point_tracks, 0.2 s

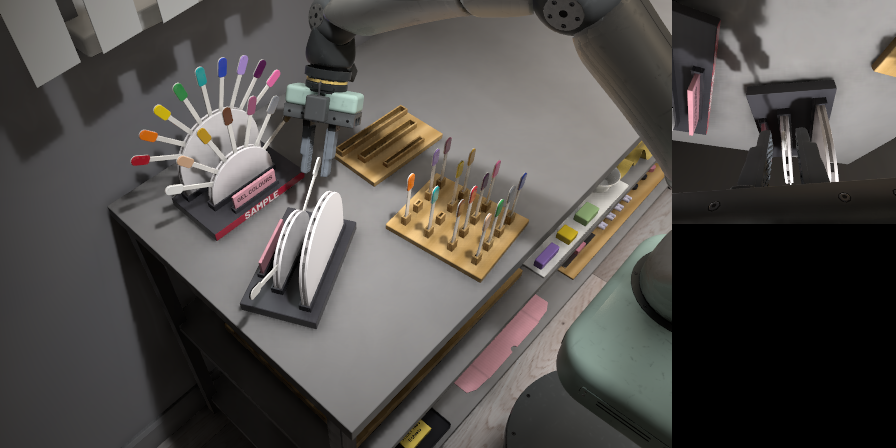R -31 -90 983, -13 94 32, 95 21 -22, 22. Camera 793, -4 -65 -76
0: (325.0, 88.4, 0.945)
1: (302.5, 163.0, 0.988)
2: (327.8, 168.1, 0.979)

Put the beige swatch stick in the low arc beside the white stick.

0: (325.2, 78.6, 0.937)
1: (302.9, 154.3, 0.981)
2: (328.4, 159.2, 0.972)
